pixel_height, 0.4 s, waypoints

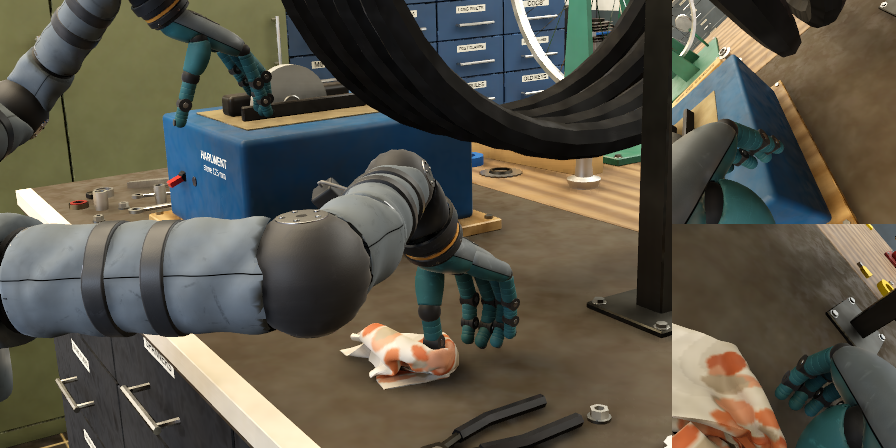R 103 389 926, 2 100 1, 64 -2 77, 49, tips 15 14 125, 21 79 126, 4 78 125, -13 80 122, -28 82 111. L -153 182 1222, 0 100 0, -88 0 -47, 96, tips 15 12 123, 21 -106 124, 4 -106 125, -13 -107 122, -28 -104 102. Camera 420, -1 27 96, 100 5 0

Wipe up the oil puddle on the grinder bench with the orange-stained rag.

R454313065500500500513t500494500i500507500m500508500r501506499l501506498 L223111238500500500500
